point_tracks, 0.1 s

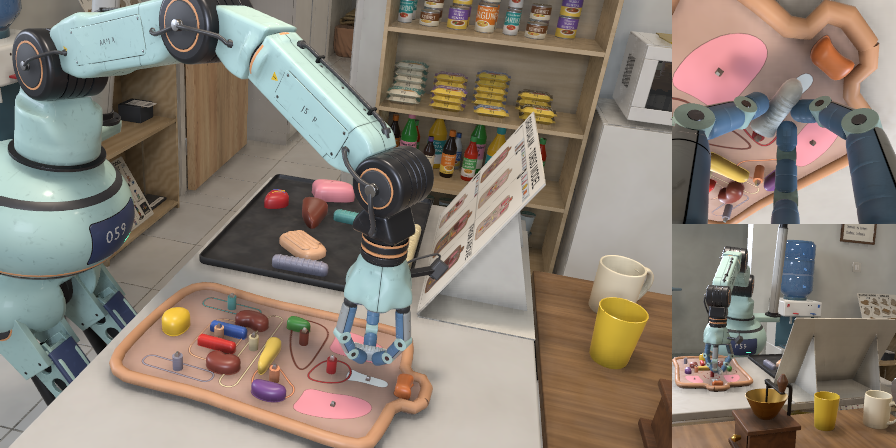R 46 173 868, -9 89 44, -9 44 -90, 18, tips 0 -23 147, 11 9 144, -10 9 145. Base. Camera 582, 8 -90 -43
0: (379.3, 274.5, 0.815)
1: (369.3, 341.7, 0.885)
2: (368.2, 358.7, 0.851)
3: (0.000, -0.023, 0.147)
4: (0.011, 0.009, 0.144)
5: (-0.010, 0.009, 0.145)
base: (0.000, 0.000, 0.000)

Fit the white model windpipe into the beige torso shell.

0: (378.8, 281.9, 0.806)
1: (369.8, 353.1, 0.868)
2: (367.5, 363.3, 0.848)
3: (0.000, -0.015, 0.144)
4: (0.009, 0.005, 0.143)
5: (-0.008, 0.005, 0.142)
